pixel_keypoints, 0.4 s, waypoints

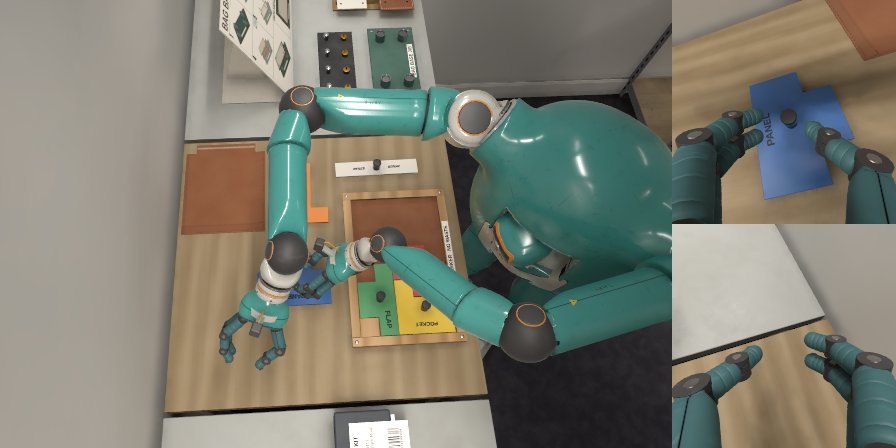R -169 249 991, -37 85 38, -93 -36 -10, 41, tips 0 -30 145, 12 28 146, -12 28 146. L -69 114 1155, -72 31 62, 19 -77 61, 39, tips 0 29 145, 12 -28 147, -12 -28 147. Base. Camera 1158, 2 -42 -91

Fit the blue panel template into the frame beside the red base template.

R430621500426705500393687500t500500500i500500500m500500500 L501555518465563514460591520t500495500i500505500m500505500
